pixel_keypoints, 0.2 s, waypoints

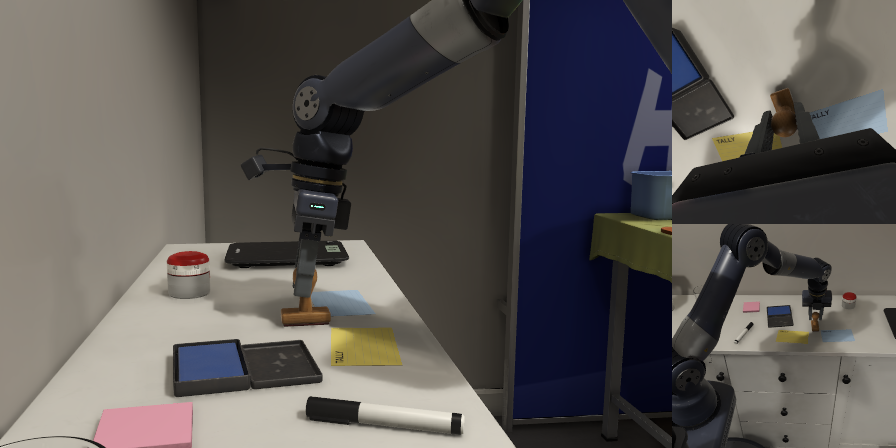R -43 75 838, -15 98 14, -9 -15 98, 30. Camera 261, 0 -99 -16

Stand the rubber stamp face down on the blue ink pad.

R478434497465576515465570480
